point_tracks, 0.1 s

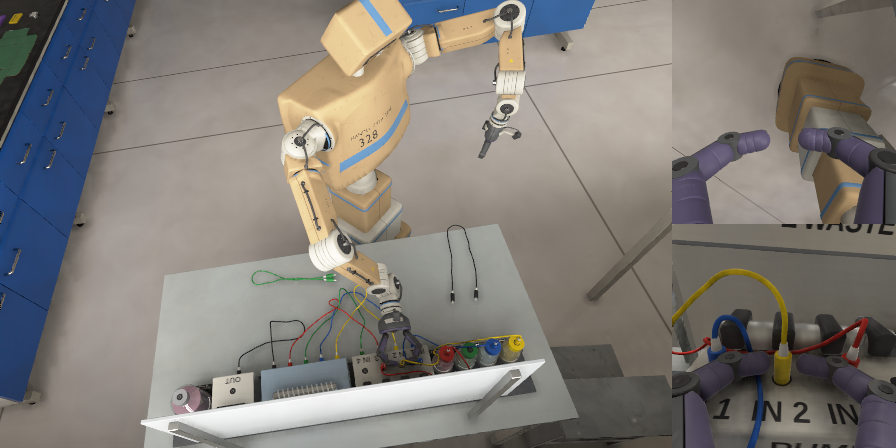R 183 395 1151, 13 88 -45, -99 14 -1, 19, tips 0 -19 130, 0 17 130. L 528 -262 1496, -3 51 86, -43 77 -47, 21, tips 0 19 130, 0 -19 131. Base. Camera 1312, -9 -55 -83
0: (392.7, 322.6, 1.205)
1: (408.2, 364.5, 1.151)
2: (394.3, 366.6, 1.151)
3: (0.000, -0.019, 0.130)
4: (0.000, 0.017, 0.130)
10: (493.7, 126.8, 1.393)
11: (480.1, 154.3, 1.487)
12: (483.2, 146.4, 1.506)
13: (0.000, 0.019, 0.130)
14: (0.000, -0.019, 0.131)
base: (0.000, 0.000, 0.000)

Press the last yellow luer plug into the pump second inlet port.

0: (392.3, 318.7, 1.208)
1: (408.4, 360.2, 1.154)
2: (393.1, 362.5, 1.154)
3: (0.000, -0.022, 0.130)
4: (0.000, 0.020, 0.130)
10: (493.7, 126.8, 1.393)
11: (480.1, 154.4, 1.487)
12: (483.2, 146.4, 1.506)
13: (0.000, 0.020, 0.130)
